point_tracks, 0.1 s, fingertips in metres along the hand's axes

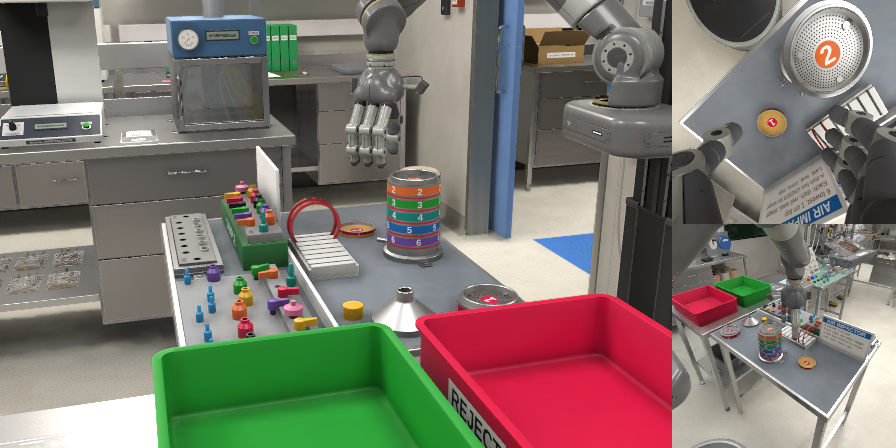R 96 -158 1607, 2 96 29, -46 26 -84, 104, tips 0 -65 176, 30 63 178, 0 63 178, -30 63 178. Base. Camera 539, -1 -95 -30
0: (380.1, 92.9, 1.572)
1: (391.6, 144.3, 1.659)
2: (367.6, 154.8, 1.554)
3 thumb: (0.000, -0.065, 0.176)
4 index: (0.030, 0.063, 0.178)
5 middle: (0.000, 0.063, 0.178)
6 ring: (-0.030, 0.063, 0.178)
base: (0.000, 0.000, 0.000)

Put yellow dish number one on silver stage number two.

0: (368.9, 107.1, 1.611)
1: (381.9, 157.2, 1.694)
2: (354.0, 167.1, 1.598)
3 thumb: (0.000, -0.061, 0.176)
4 index: (0.030, 0.059, 0.178)
5 middle: (0.000, 0.058, 0.178)
6 ring: (-0.030, 0.058, 0.178)
